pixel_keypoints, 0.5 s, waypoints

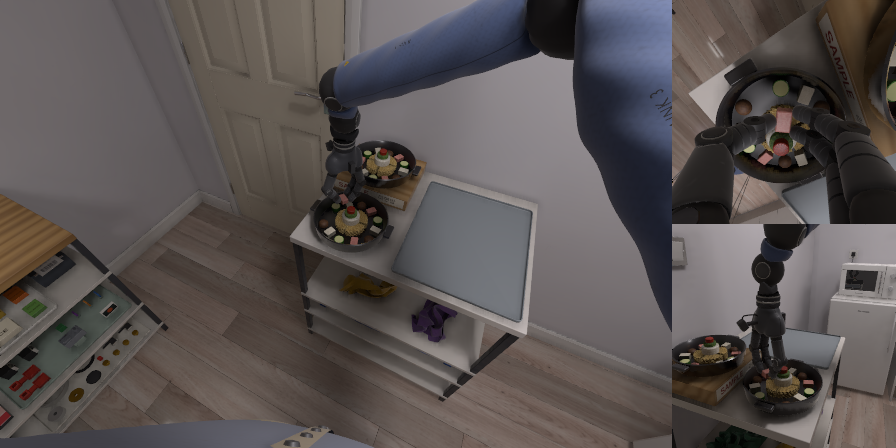R 23 -89 941, 1 67 75, 87 -38 33, 18, tips 0 -21 176, 15 20 178, -15 18 178. Camera 739, 0 -67 -75

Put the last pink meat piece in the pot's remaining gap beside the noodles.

R489419506488466505493461505t500504499i500497499m500496499
